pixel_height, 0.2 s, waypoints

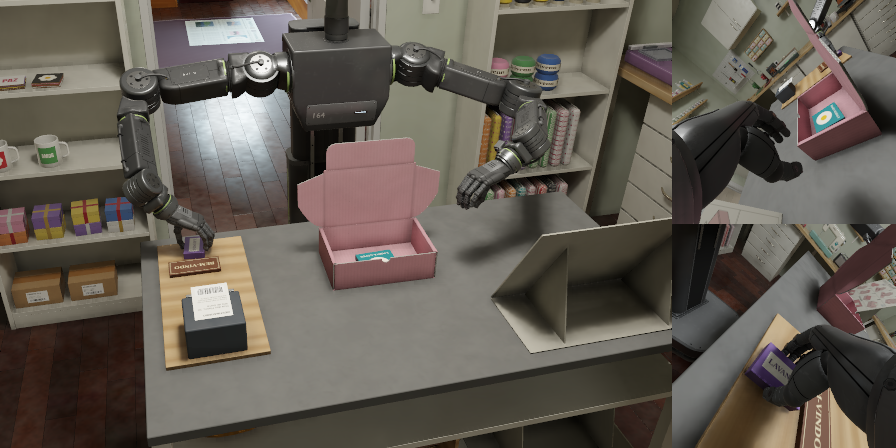R -338 948 1449, 2 100 0, 98 -2 18, 44, tips 14 12 104, 18 69 105, 3 69 105, -11 69 102, -23 67 91. L 325 810 1430, -30 94 -16, 83 34 44, 36, tips 12 -15 104, 18 -63 105, 3 -64 106, -11 -64 102, -23 -66 92. Base. Camera 975, 1 52 85, 100 -1 0

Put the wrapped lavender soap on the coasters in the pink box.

R193243027500500500485t501530492i499483497m500490498r501495499l499498500 L468201165500500500500t500499500m500500499l500500500 B500500500
